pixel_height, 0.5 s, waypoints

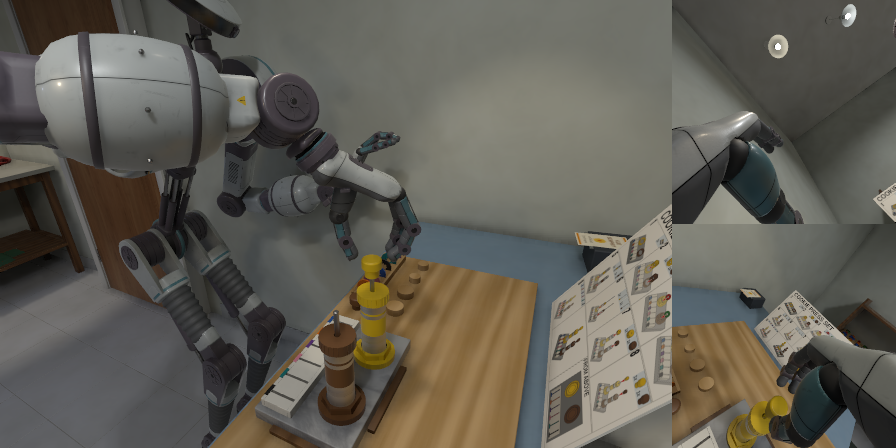R 43 285 546, 2 100 0, 100 -2 0, 44, tips 21 26 153, 34 90 155, 9 91 154. L 144 294 1069, 87 2 -50, 3 100 8, 119, tips 21 14 152, 30 -130 154, 6 -130 154. Base. Camera 543, -2 40 92, 100 5 0

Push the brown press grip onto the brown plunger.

R362234244499518500501t500499500i499501500m500500500 L391164249t500500500i500500500m500500500 B500500500
